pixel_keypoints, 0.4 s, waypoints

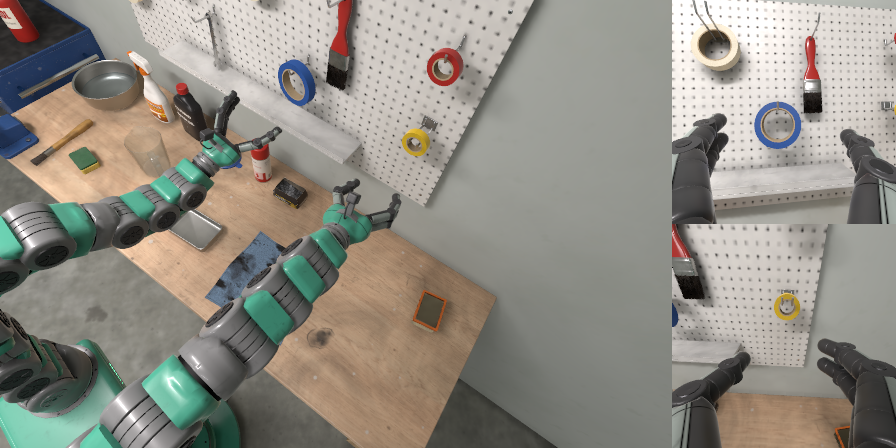R 78 -63 748, 52 -56 65, 85 45 -28, 74, tips 0 -46 146, 12 45 147, -12 45 147. L -196 -260 862, 65 -75 14, 76 62 -21, 125, tips 0 72 145, 12 -70 147, -12 -70 146. Camera 1105, 8 -51 -85

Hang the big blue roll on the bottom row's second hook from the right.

done
